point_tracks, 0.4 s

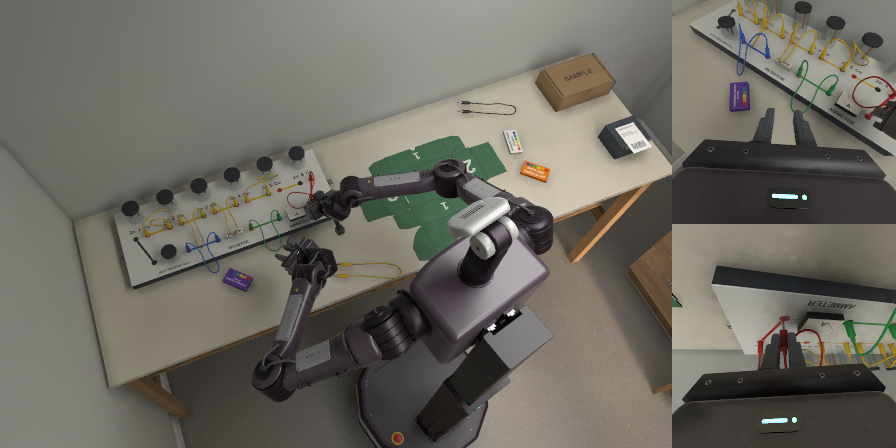R -76 -71 1921, -38 -11 92, -80 54 -27, 11. L -162 87 1762, -62 -11 78, 59 -72 36, 27. Base. Camera 2612, 0 -45 -89
0: (325.5, 204.5, 1.811)
1: (316.0, 199.2, 1.925)
2: (308.6, 204.0, 1.917)
10: (304.6, 257.5, 1.668)
11: (286.8, 245.9, 1.771)
12: (277.3, 257.3, 1.753)
base: (0.000, 0.000, 0.000)

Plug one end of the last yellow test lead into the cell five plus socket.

0: (325.0, 206.6, 1.815)
1: (314.3, 202.0, 1.928)
2: (309.4, 205.2, 1.923)
10: (304.6, 257.6, 1.668)
11: (286.8, 245.9, 1.770)
12: (277.3, 257.3, 1.753)
